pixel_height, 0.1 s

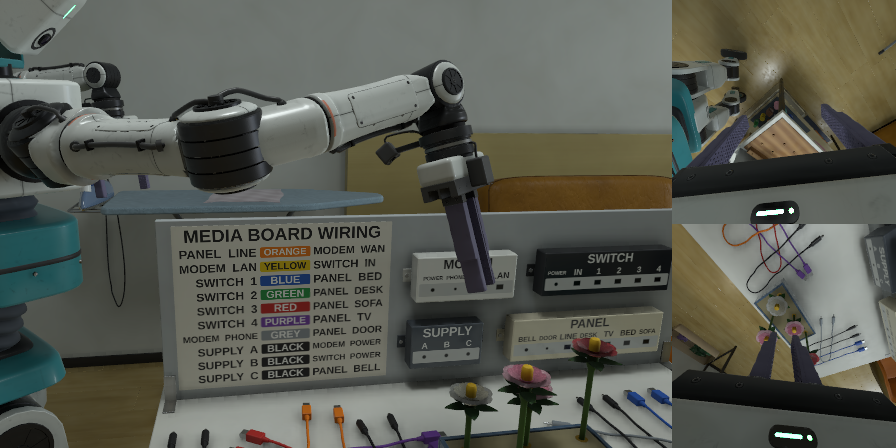R 195 236 692, 26 95 -18, 54 1 84, 26. L -498 224 1281, 14 99 -6, 39 0 92, 128. Base. Camera 538, 0 23 97, 100 -2 0

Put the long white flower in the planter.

R452256319500510501500 B500500500
